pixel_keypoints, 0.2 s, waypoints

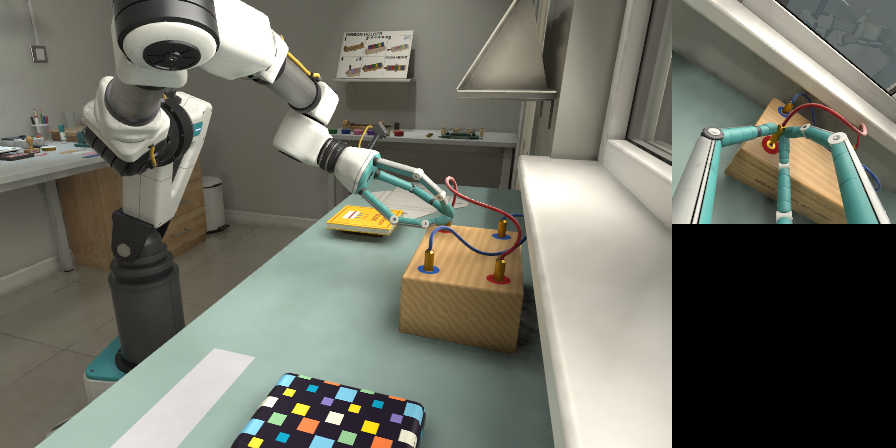R 184 -16 749, 86 47 -19, -33 22 -92, 4, tips 0 -17 199, 3 2 200, -5 3 199. Base. Camera 340, 0 -95 -32

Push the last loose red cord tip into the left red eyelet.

R543436497606484505604491497t500514496i481489490m518489491 B500500500
